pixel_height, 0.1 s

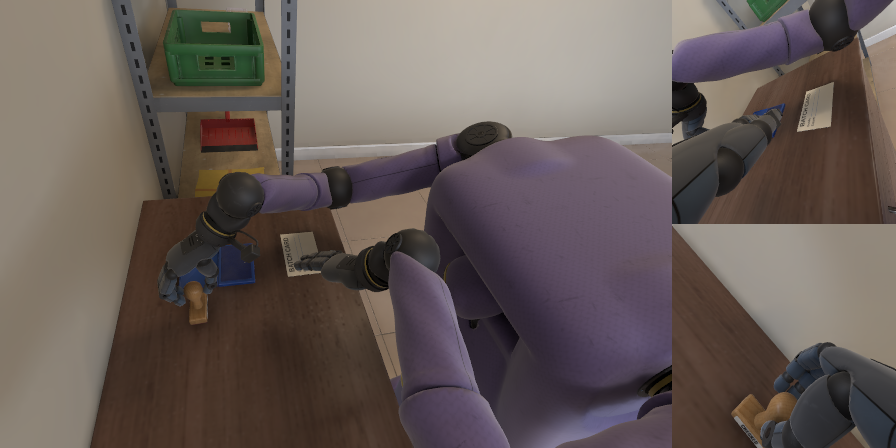R -196 543 414, 0 100 1, -92 1 -40, 30, tips 17 19 105, 26 65 106, 7 65 106. L 58 520 410, -1 100 1, 82 1 -57, 26, tips 51 -88 63, 26 -130 85, 7 -130 85. Camera 607, 6 66 75, 100 -9 0

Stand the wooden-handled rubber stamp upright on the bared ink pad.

R193290064500500500495t500504500i500496500m500498500 L341292086500500500499i500500500m500500500
